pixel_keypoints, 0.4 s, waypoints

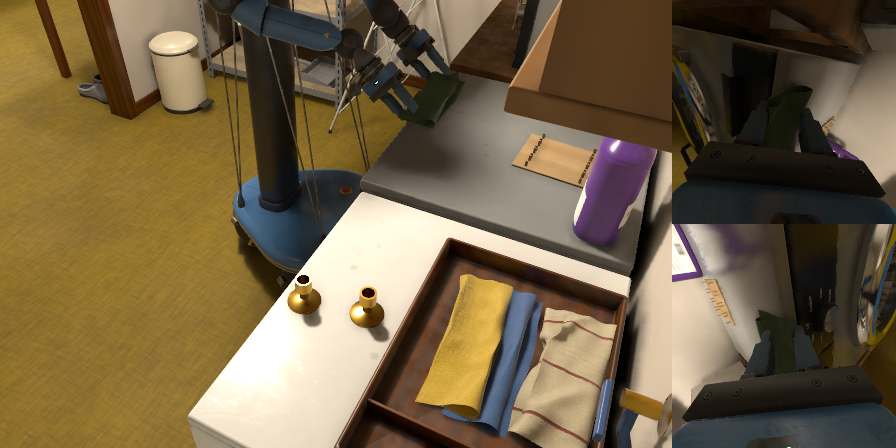R 185 -291 1436, 68 71 17, -57 37 73, 29. L 288 -424 1583, 68 71 17, 57 -37 -73, 44. Base. Camera 1610, 0 -74 -67

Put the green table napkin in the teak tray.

R539277500575324504566335497 L572227500606268504593283497 B500500500
